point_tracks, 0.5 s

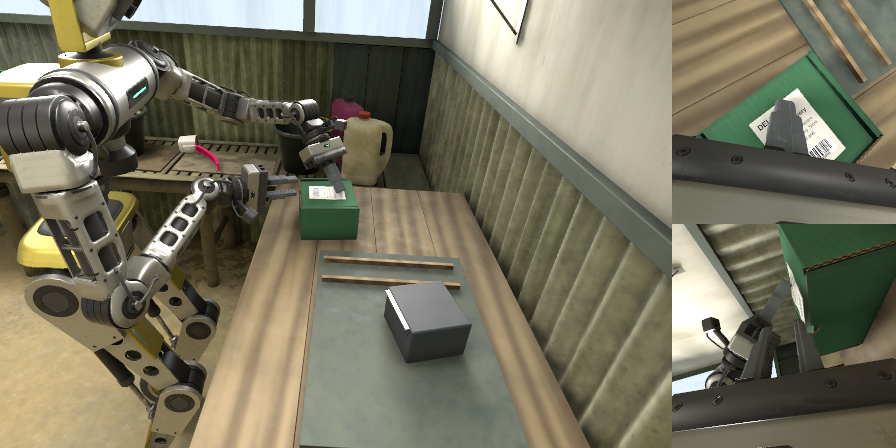R -108 -91 1020, 86 -13 49, -16 85 50, 24. L 9 -92 1068, 42 91 2, -70 34 -62, 0. Base. Camera 581, 5 -85 -52
0: (242.6, 189.9, 0.961)
1: (291.5, 177.0, 1.009)
2: (289.6, 193.3, 1.031)
10: (318.3, 143.5, 1.066)
11: (335.6, 187.7, 1.061)
12: (341.1, 185.4, 1.074)
base: (0.000, 0.000, 0.000)

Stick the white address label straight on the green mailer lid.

0: (219.6, 181.6, 0.923)
1: (271.7, 167.4, 0.969)
2: (269.9, 186.9, 0.995)
10: (318.6, 145.0, 1.067)
11: (335.6, 189.3, 1.064)
12: (341.1, 187.0, 1.076)
